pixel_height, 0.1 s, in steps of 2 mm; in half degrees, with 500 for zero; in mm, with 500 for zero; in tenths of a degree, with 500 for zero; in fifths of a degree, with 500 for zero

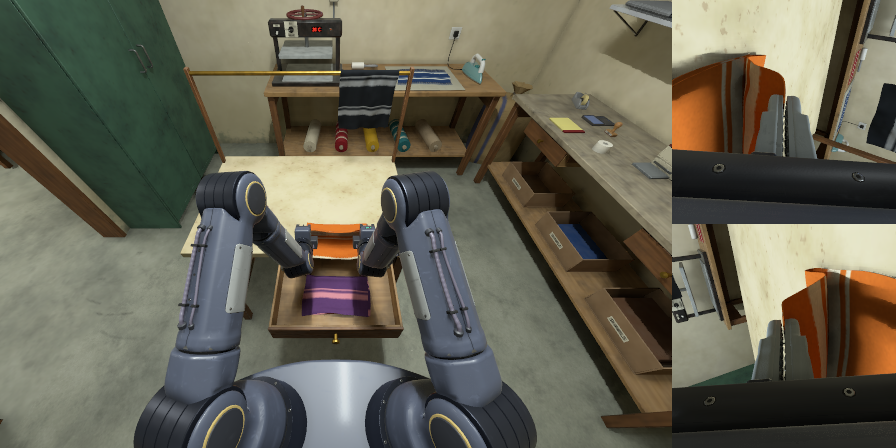R 100 704 563, 0 44 90, 0 90 -44, 2. L -105 707 563, 0 44 90, 0 -90 44, 2. Base. Head 0 50. Camera 1599, 0 77 64, 100 0 0

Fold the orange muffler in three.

R363234440505500500498 L306235439505500500499 B500500500 E500500
